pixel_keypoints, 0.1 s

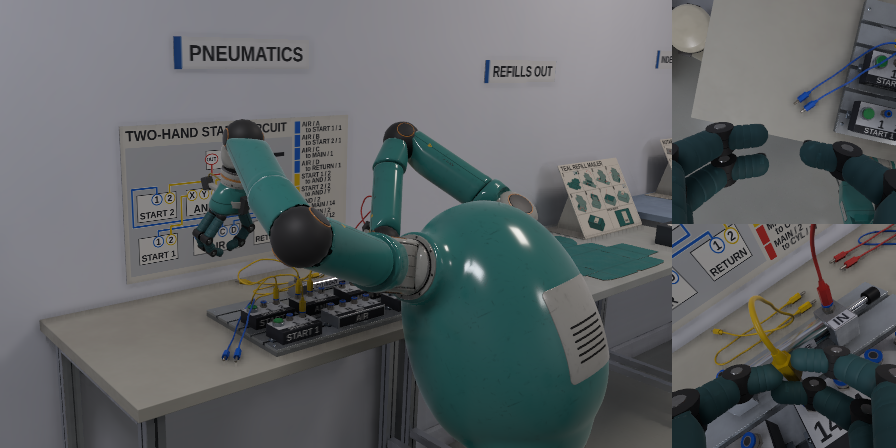R 13 100 1840, -41 25 88, 89 31 33, 0, tips 0 -10 130, 12 12 132, -12 -2 128. L -221 54 1407, -23 89 41, 66 -17 73, 21, tips 0 20 130, 12 -19 131, -12 -18 130. Base. Camera 1489, 2 -97 -24

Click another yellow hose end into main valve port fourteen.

R525550498501563498507566498t500507496i500485491m500499499 L397457500395536502377543499t500500500i500500500m500501500 B500500500
